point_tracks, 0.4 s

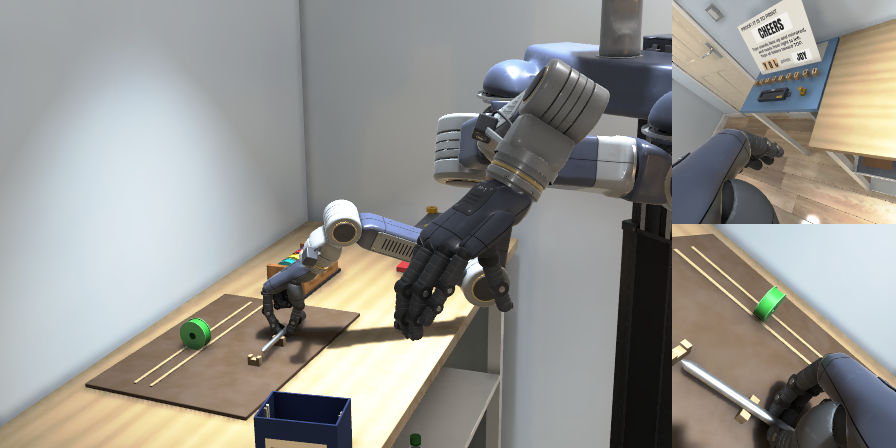R -98 196 1662, 1 97 24, -95 -6 30, 4, tips 15 36 124, 24 55 125, 7 55 125, -10 40 63, -21 40 56. L 123 89 903, 3 96 28, 92 -14 36, 96, tips 15 12 123, 21 -106 124, 4 -106 125, -13 -107 122, -28 -104 102. Base. Camera 682, -3 -96 -28
0: (281.4, 265.6, 1.634)
1: (289.2, 326.9, 1.659)
2: (277.2, 325.7, 1.666)
3: (0.015, 0.036, 0.124)
4: (0.024, 0.055, 0.125)
5: (0.007, 0.055, 0.125)
6: (-0.010, 0.040, 0.063)
7: (-0.021, 0.040, 0.056)
10: (455.0, 197.0, 0.869)
11: (502.4, 300.2, 0.924)
12: (404.2, 319.8, 0.882)
13: (0.015, 0.012, 0.123)
14: (0.021, -0.106, 0.124)
15: (0.004, -0.106, 0.125)
16: (-0.013, -0.107, 0.122)
17: (-0.028, -0.104, 0.102)
base: (0.000, 0.000, 0.000)

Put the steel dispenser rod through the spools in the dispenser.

0: (281.3, 262.7, 1.633)
1: (288.0, 324.0, 1.659)
2: (278.2, 323.0, 1.665)
3: (0.018, 0.059, 0.115)
4: (0.021, 0.045, 0.121)
5: (0.006, 0.046, 0.120)
6: (-0.010, 0.040, 0.058)
7: (-0.021, 0.040, 0.053)
10: (455.2, 196.8, 0.869)
11: (502.4, 300.0, 0.924)
12: (404.2, 319.6, 0.882)
